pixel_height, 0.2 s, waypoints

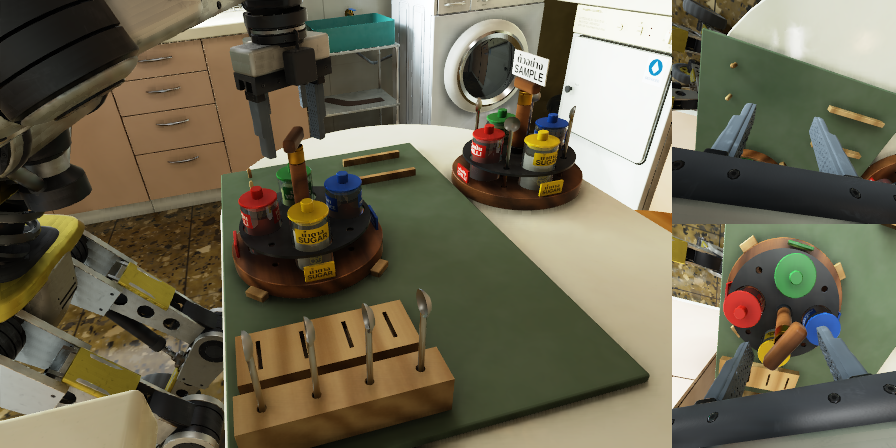R -72 209 546, 0 100 0, 75 0 66, 70. L -116 246 825, 0 100 0, 95 0 30, 59. Base. Camera 400, -4 53 84, 100 8 0

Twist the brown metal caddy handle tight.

R293137191500444500500 L284103154 B500500500
